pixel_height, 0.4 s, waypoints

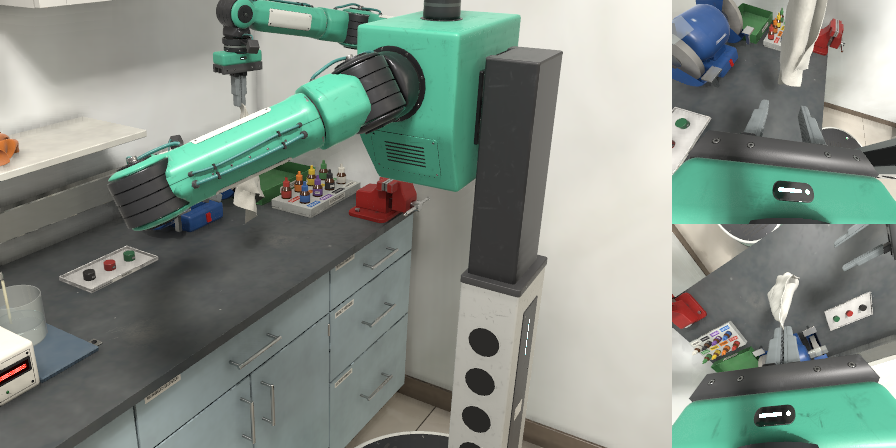R -232 407 1707, 0 100 0, -75 -1 -66, 2. L -295 590 1541, 35 50 79, 91 0 -41, 45. Base. Camera 832, 0 39 92, 100 -1 0

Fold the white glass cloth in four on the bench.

R239100426500496500498 L206195242500500500500 B500500500
